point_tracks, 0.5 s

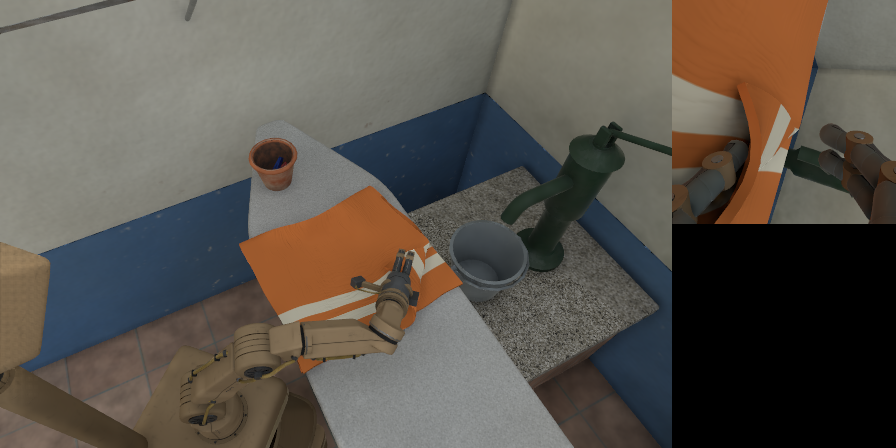R 143 93 987, 28 -42 87, 12 -88 -46, 45, tips 0 -30 122, 10 29 123, -10 29 123. Camera 1791, -3 -58 -82
0: (392.9, 298.1, 0.883)
1: (399.6, 279.3, 1.002)
2: (405.2, 253.7, 0.972)
3: (0.000, -0.030, 0.122)
4: (0.010, 0.029, 0.123)
5: (-0.010, 0.029, 0.123)

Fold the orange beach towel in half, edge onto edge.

0: (389.8, 290.7, 0.892)
1: (394.8, 272.4, 1.012)
2: (399.5, 246.7, 0.982)
4: (0.010, 0.028, 0.123)
